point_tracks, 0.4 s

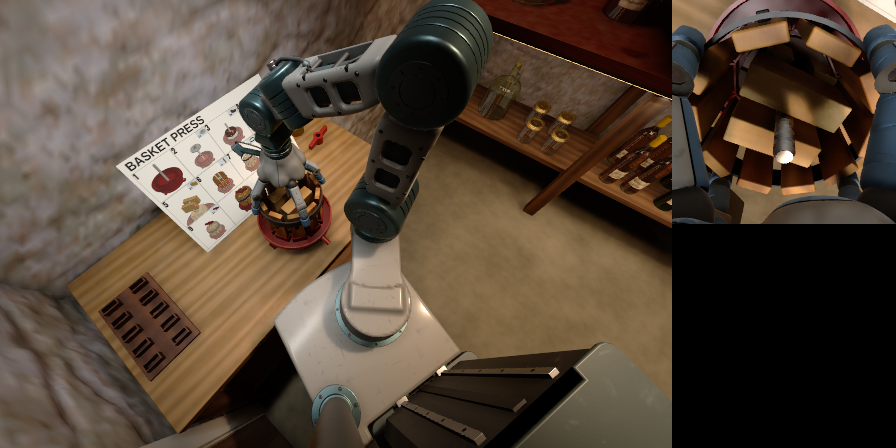R -119 -76 704, 0 47 88, 86 -44 24, 160, tips 0 -91 158, 91 0 158, 0 92 158, -91 0 158. Base. Camera 739, 0 -47 -88
0: (280.1, 161.3, 0.598)
1: (255.1, 208.2, 0.682)
2: (319.5, 178.6, 0.725)
3: (0.000, -0.091, 0.158)
4: (0.091, 0.000, 0.158)
5: (0.000, 0.092, 0.158)
6: (-0.091, 0.000, 0.158)
base: (0.000, 0.000, 0.000)

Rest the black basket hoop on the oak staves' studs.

0: (280.3, 162.0, 0.600)
1: (257.5, 207.6, 0.685)
2: (317.5, 180.0, 0.725)
3: (0.000, -0.073, 0.163)
4: (0.064, 0.000, 0.164)
5: (0.001, 0.063, 0.164)
6: (-0.065, 0.000, 0.164)
